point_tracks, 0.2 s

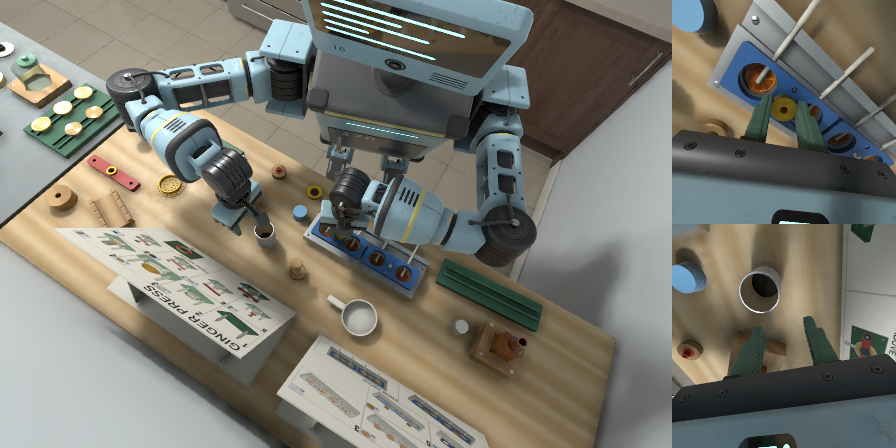R -221 -5 860, -8 44 90, -50 76 -42, 46. L 12 23 917, -8 44 89, 99 11 4, 29. Base. Camera 888, 8 -44 -89
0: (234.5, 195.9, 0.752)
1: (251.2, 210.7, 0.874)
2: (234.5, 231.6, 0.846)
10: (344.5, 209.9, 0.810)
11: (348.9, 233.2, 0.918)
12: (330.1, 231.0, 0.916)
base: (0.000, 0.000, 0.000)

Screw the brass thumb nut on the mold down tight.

0: (234.4, 195.8, 0.752)
1: (251.1, 210.7, 0.874)
2: (234.4, 231.6, 0.846)
10: (343.9, 209.9, 0.809)
11: (342.6, 234.3, 0.915)
12: (335.9, 230.4, 0.918)
